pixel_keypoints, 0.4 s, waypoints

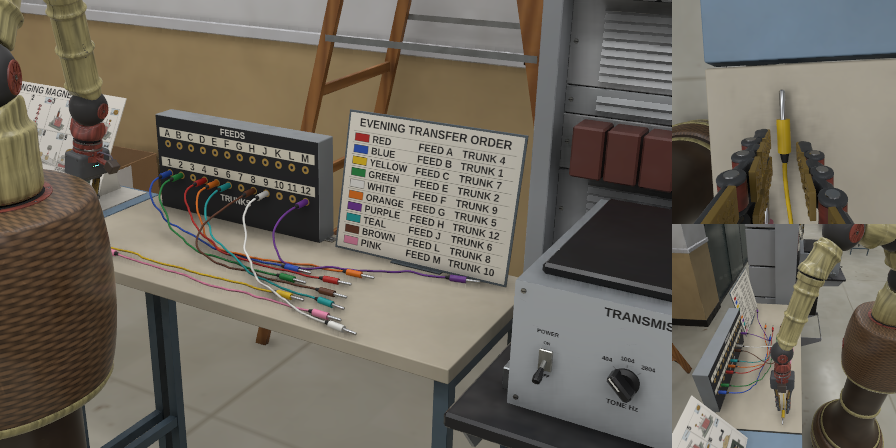R -570 0 2085, -13 91 39, 53 -27 80, 23. Base. Camera 803, -1 -93 -36

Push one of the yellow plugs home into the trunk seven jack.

R252439504244515504258508504 B500500500
